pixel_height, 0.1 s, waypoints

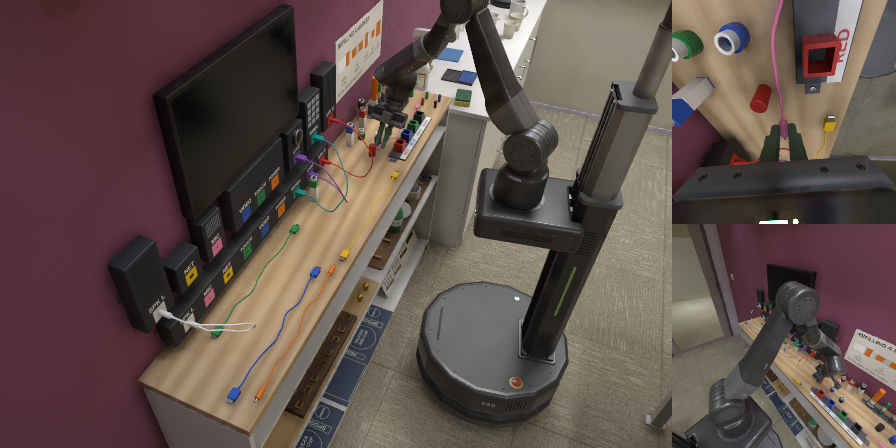R 150 1041 1552, -29 89 -34, 88 11 -45, 11. Base. Camera 1113, 0 67 74, 100 0 0

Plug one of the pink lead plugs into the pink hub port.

R379120144494519500489 B500500500
